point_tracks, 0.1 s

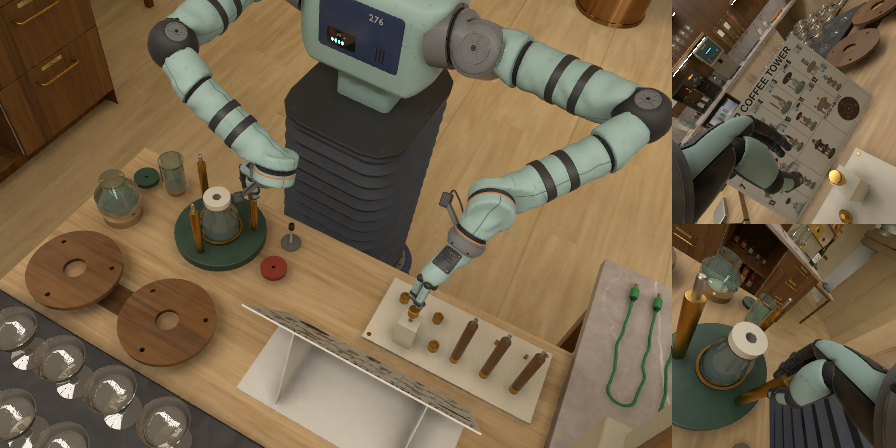R -180 -64 1253, -8 61 79, -46 -72 51, 10, tips 13 28 105, 18 51 105, 3 50 105. L 161 122 1043, -8 61 79, 69 -54 49, 30, tips 10 -18 104, 17 -61 106, 3 -61 105. Base. Camera 1115, 8 -61 -79
0: (248.8, 153.5, 1.158)
1: (253.7, 197.9, 1.245)
2: (248.1, 187.9, 1.260)
3: (0.013, 0.028, 0.105)
4: (0.018, 0.051, 0.105)
5: (0.003, 0.050, 0.105)
10: (440.3, 253.1, 0.948)
11: (433.6, 282.9, 1.055)
12: (416.5, 299.7, 1.031)
13: (0.010, -0.018, 0.104)
14: (0.017, -0.061, 0.106)
15: (0.003, -0.061, 0.105)
base: (0.000, 0.000, 0.000)

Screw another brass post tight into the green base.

0: (248.5, 152.8, 1.160)
1: (250.5, 196.0, 1.248)
2: (250.9, 189.0, 1.260)
3: (0.014, 0.045, 0.099)
4: (0.017, 0.041, 0.101)
5: (0.003, 0.046, 0.103)
10: (440.4, 252.8, 0.948)
11: (433.6, 282.6, 1.055)
12: (416.5, 299.4, 1.031)
15: (0.004, -0.061, 0.106)
